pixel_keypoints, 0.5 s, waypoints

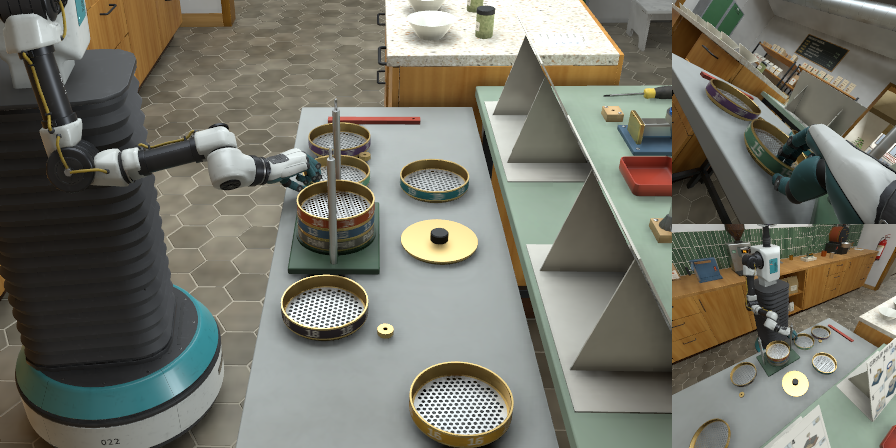R -62 -90 1740, 50 53 69, 69 -72 6, 11, tips 15 34 124, 24 59 125, 6 59 126, -10 40 66, -21 39 59. Base. Camera 878, -2 -84 -54

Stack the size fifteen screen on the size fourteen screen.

R443392500469443500474434500t501508498i499492498m500492498r500499499l500500500 B500500500
